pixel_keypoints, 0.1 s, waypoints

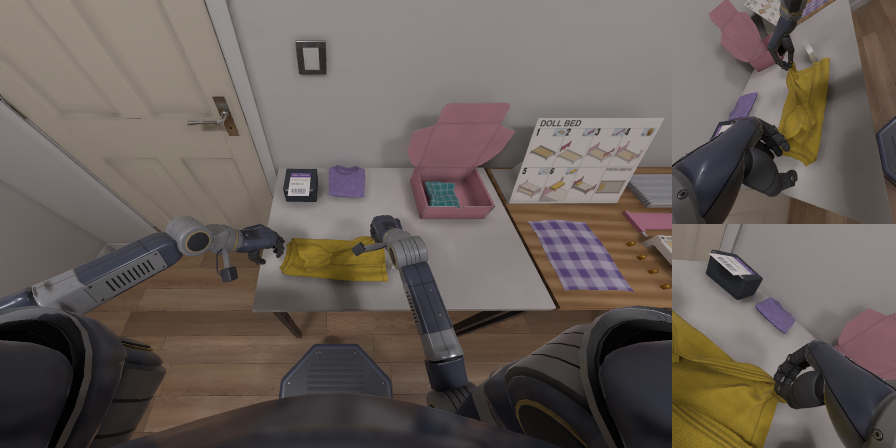R 129 43 741, -2 40 92, -8 -91 40, 0, tips 17 43 123, 24 56 125, 6 50 123, -10 43 56, -22 42 51. L -189 95 664, 0 56 83, -82 47 -32, 29, tips 14 -25 125, 21 -69 125, 4 -69 125, -13 -70 122, -28 -72 109. Base. Head 0 56. Camera 1486, 0 -56 -83

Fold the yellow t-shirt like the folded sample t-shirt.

R547499499540526498539517498t500510496i498493497m500499500r500500500l500500500 L422516500427553502440542498t500499500i500500500m500501500r500500500l500501500 B500501500 E499500
